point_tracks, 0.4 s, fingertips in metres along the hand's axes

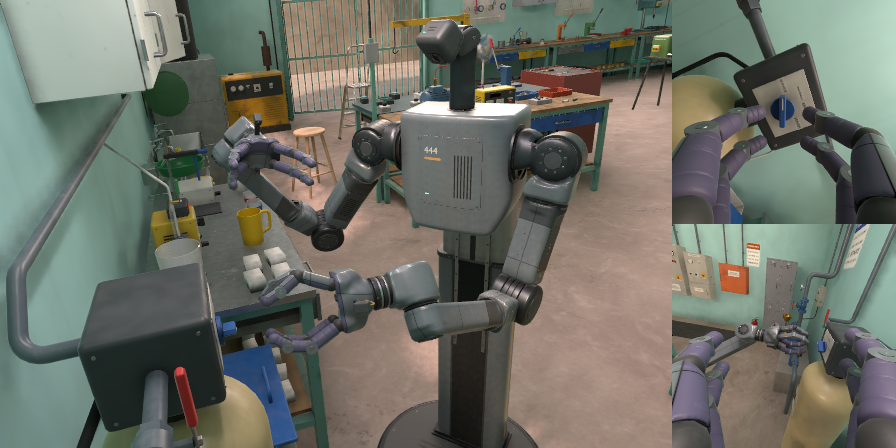R -141 -113 1086, 38 46 -80, -92 7 -39, 151, tips 22 -87 176, 22 87 176, -22 87 176, -22 -87 176. L -109 160 846, -96 18 -23, -18 -98 -3, 45, tips 22 32 176, 22 -33 176, -22 -33 176, -22 32 176. Camera 1749, -8 -91 -40
0: (257.6, 153.2, 1.182)
1: (307.6, 170.9, 1.120)
2: (232.7, 173.5, 1.052)
3 thumb: (0.022, -0.087, 0.176)
4 index: (0.022, 0.087, 0.176)
5 middle: (-0.022, 0.087, 0.176)
6 ring: (-0.022, -0.087, 0.176)
10: (338.3, 300.8, 0.873)
11: (268.4, 297.4, 0.845)
12: (275.4, 334.5, 0.847)
13 thumb: (0.022, 0.032, 0.176)
14 index: (0.022, -0.033, 0.176)
15 middle: (-0.022, -0.033, 0.176)
16 ring: (-0.022, 0.032, 0.176)

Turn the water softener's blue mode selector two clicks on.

0: (257.6, 153.2, 1.182)
1: (307.7, 170.9, 1.120)
2: (232.8, 173.4, 1.052)
10: (330.0, 302.5, 0.871)
11: (260.2, 302.6, 0.842)
12: (266.3, 333.8, 0.844)
13 thumb: (0.022, 0.027, 0.176)
14 index: (0.022, -0.028, 0.176)
15 middle: (-0.022, -0.028, 0.176)
16 ring: (-0.022, 0.027, 0.176)
